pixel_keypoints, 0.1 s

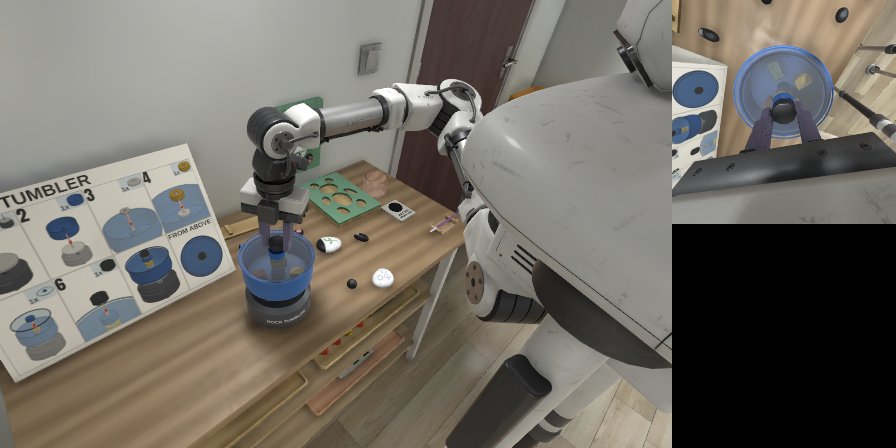R -114 33 702, -8 77 63, 97 20 -13, 32. Base. Camera 671, 8 -77 -63

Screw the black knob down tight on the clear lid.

R438447502428512518452535487 B500500500
